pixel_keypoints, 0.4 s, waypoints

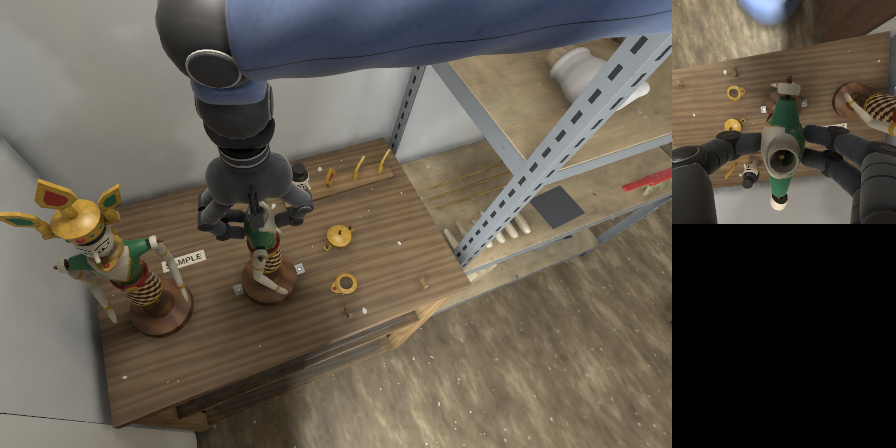R -125 1 629, -8 49 87, -98 11 -15, 43, tips 0 -36 160, 15 30 160, -15 29 160. Base. Camera 801, 9 -49 -87

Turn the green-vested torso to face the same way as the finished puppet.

R416435498437506488410492510t500505498i500495498m500496499 B500500500
